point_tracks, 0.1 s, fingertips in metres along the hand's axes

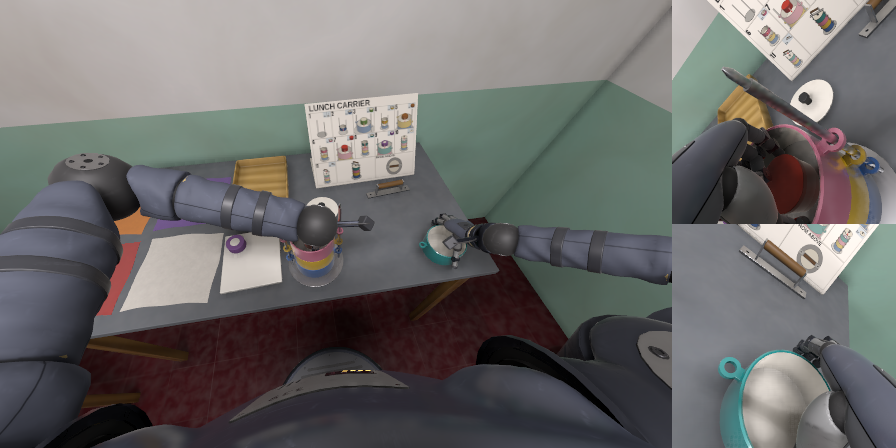R 339 64 711, 0 58 81, -12 -81 58, 96, tips 14 -32 111, 21 123 112, 4 124 114, -13 124 111, -29 119 91. L -61 34 605, -14 59 79, 16 80 -57, 45, tips 15 -6 124, 15 -87 125, 6 -43 74, -10 -40 66, -22 -40 59. Base. Head -9 54. Camera 655, 0 -58 -81
0: (458.9, 220.8, 0.614)
1: (449.4, 259.6, 0.678)
2: (435.1, 228.1, 0.745)
3 thumb: (0.014, -0.032, 0.111)
4 index: (0.021, 0.123, 0.112)
5 middle: (0.004, 0.124, 0.114)
6 ring: (-0.013, 0.124, 0.111)
7 little: (-0.029, 0.119, 0.091)
10: (315.3, 206.6, 0.510)
11: (313.6, 245.8, 0.587)
12: (311.3, 225.8, 0.624)
13 thumb: (0.015, -0.006, 0.124)
14 index: (0.015, -0.087, 0.125)
15 middle: (0.006, -0.043, 0.074)
16 ring: (-0.010, -0.040, 0.066)
17 little: (-0.022, -0.040, 0.059)
base: (0.000, 0.000, 0.000)
head: (-0.150, 0.950)

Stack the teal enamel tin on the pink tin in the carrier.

0: (458.9, 220.8, 0.614)
1: (449.3, 259.5, 0.679)
2: (435.0, 228.0, 0.745)
4 index: (0.021, 0.124, 0.112)
6 ring: (-0.013, 0.124, 0.110)
7 little: (-0.029, 0.119, 0.090)
10: (315.3, 205.7, 0.508)
11: (313.6, 245.2, 0.585)
12: (311.2, 225.1, 0.622)
14 index: (0.015, -0.088, 0.125)
17 little: (-0.021, -0.040, 0.059)
head: (-0.150, 0.947)
